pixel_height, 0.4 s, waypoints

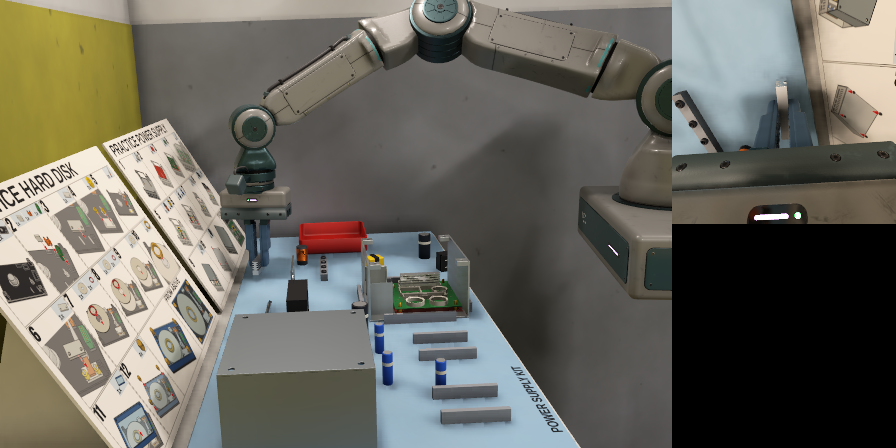R -142 325 1098, -1 100 0, -99 -1 13, 9. Base. Camera 369, -1 24 97, 100 3 0

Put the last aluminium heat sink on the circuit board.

R308228107500551500491 B500500500
